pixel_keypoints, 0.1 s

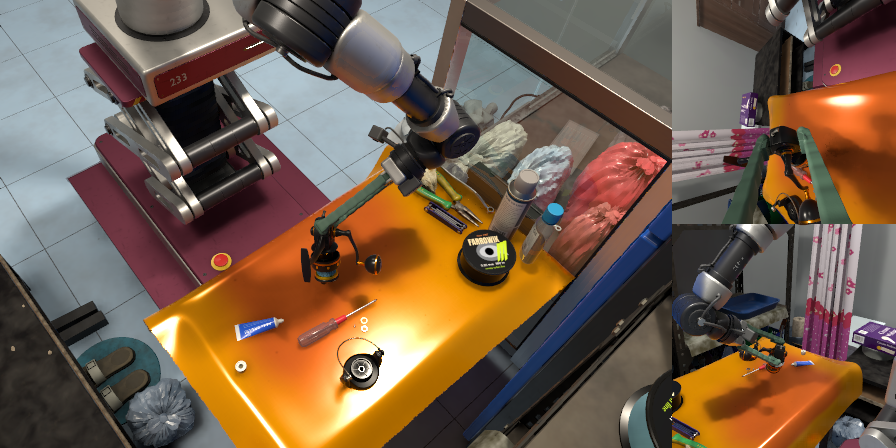R -12 -1 945, -77 59 24, 26 -6 96, 41. Camera 909, 4 -58 -82

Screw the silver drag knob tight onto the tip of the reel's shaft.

R551435497492496506503498495
